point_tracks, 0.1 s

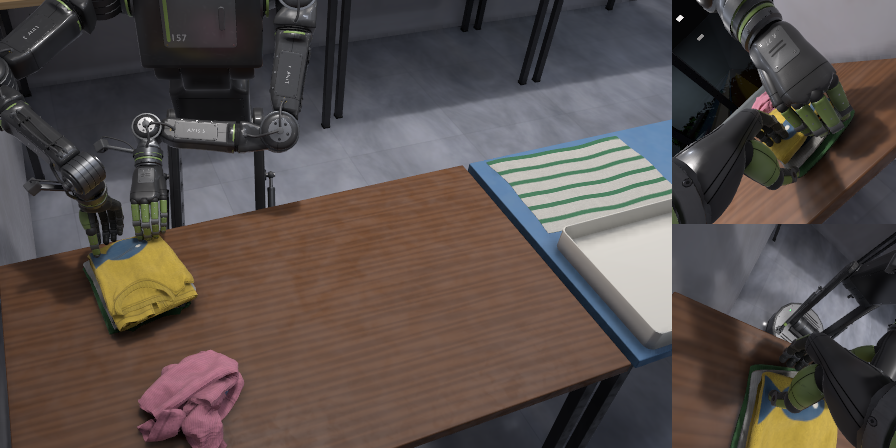R -510 45 1483, 2 92 39, -17 -38 91, 47, tips 15 16 125, 21 78 126, 4 78 125, -13 79 121, -27 81 109. L -423 12 1527, -1 92 39, -15 -39 91, 48, tips 15 -15 124, 21 -78 125, 4 -78 125, -12 -78 121, -28 -81 109. Base. Camera 1138, 6 -73 -68
0: (89.2, 191.3, 1.437)
1: (95.4, 250.3, 1.452)
2: (99.9, 237.6, 1.514)
3: (0.015, 0.016, 0.125)
4: (0.021, 0.078, 0.126)
5: (0.004, 0.078, 0.125)
6: (-0.013, 0.079, 0.121)
7: (-0.027, 0.081, 0.109)
10: (138.2, 177.0, 1.480)
11: (145.2, 222.3, 1.558)
12: (142.1, 234.4, 1.497)
13: (0.015, -0.015, 0.124)
14: (0.021, -0.078, 0.125)
15: (0.004, -0.078, 0.125)
16: (-0.012, -0.078, 0.121)
17: (-0.028, -0.081, 0.109)
base: (0.000, 0.000, 0.000)

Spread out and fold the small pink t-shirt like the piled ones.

0: (88.9, 189.9, 1.435)
1: (95.2, 249.0, 1.450)
2: (99.7, 236.3, 1.512)
4: (0.021, 0.079, 0.126)
10: (138.0, 175.6, 1.478)
11: (145.0, 221.0, 1.556)
12: (141.9, 233.1, 1.495)
